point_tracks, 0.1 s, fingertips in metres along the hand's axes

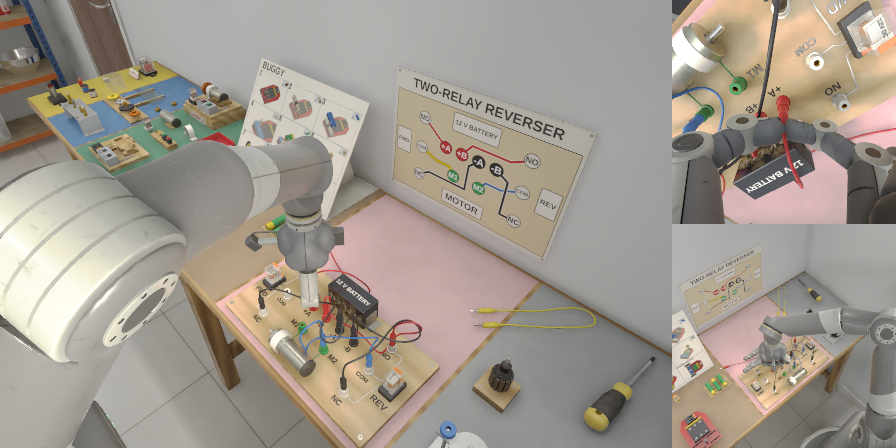R -46 126 825, 4 75 66, -5 -66 75, 0, tips 0 -12 157, 30 117 163, 0 9 160, -30 118 163. Base. Camera 1553, -3 -75 -66
0: (306.0, 243.8, 0.747)
1: (311.1, 292.9, 0.818)
2: (311.0, 284.8, 0.833)
3 thumb: (0.000, -0.012, 0.157)
4 index: (0.030, 0.117, 0.163)
5 middle: (0.000, 0.009, 0.160)
6 ring: (-0.030, 0.118, 0.163)
base: (0.000, 0.000, 0.000)

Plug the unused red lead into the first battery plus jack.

0: (306.2, 245.1, 0.749)
1: (311.2, 294.0, 0.820)
2: (311.1, 286.0, 0.835)
3 thumb: (0.000, -0.008, 0.157)
4 index: (0.030, 0.118, 0.163)
5 middle: (0.000, 0.003, 0.158)
6 ring: (-0.030, 0.119, 0.162)
